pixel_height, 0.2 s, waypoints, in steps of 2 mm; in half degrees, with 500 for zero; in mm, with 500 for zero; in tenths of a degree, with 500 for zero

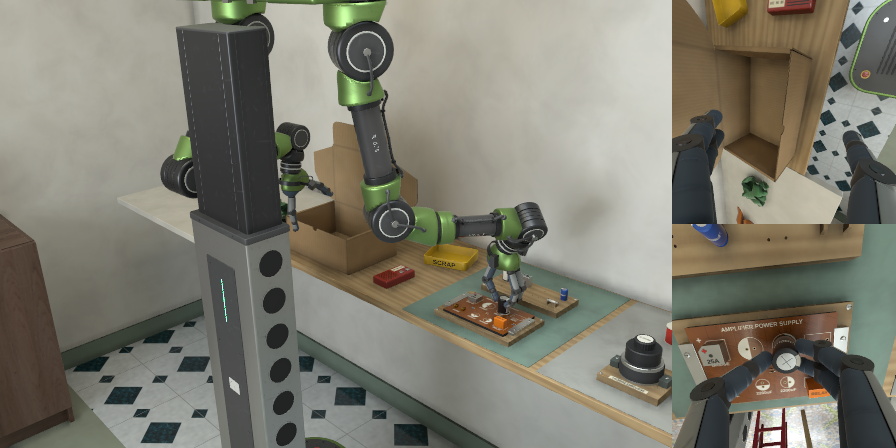R 385 840 1576, 2 100 -2, 65 -3 -76, 24, tips 0 -21 144, 12 20 146, -12 20 146. L -107 697 1919, 36 87 34, -64 50 -59, 126, tips 0 75 145, 12 -74 147, -12 -74 147. Base. Camera 1721, -2 36 93, 100 5 0

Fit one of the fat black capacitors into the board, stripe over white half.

R505291449500501500506t500497500i500504500m500504500 L310208511500500500500 B500500500
